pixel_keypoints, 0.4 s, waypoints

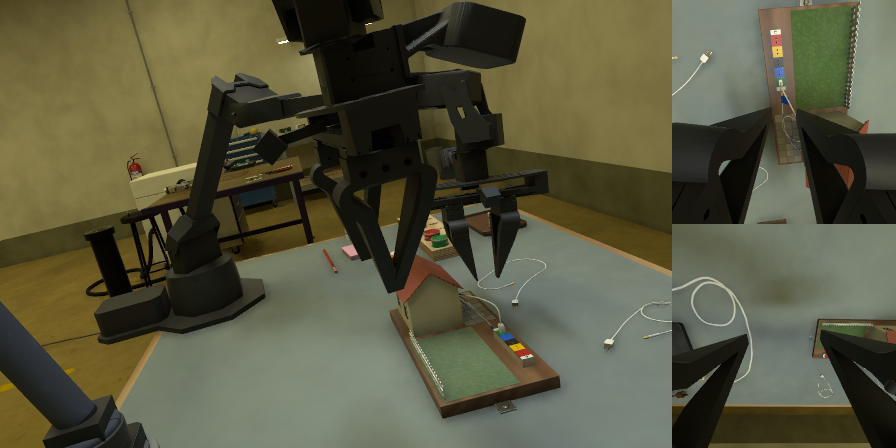R 30 21 315, 24 94 25, -18 -21 96, 66. L 172 50 547, 16 98 13, -99 15 8, 22. Camera 1109, -22 -95 -24

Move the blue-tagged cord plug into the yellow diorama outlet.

R502271500 L643435491640595481675585494
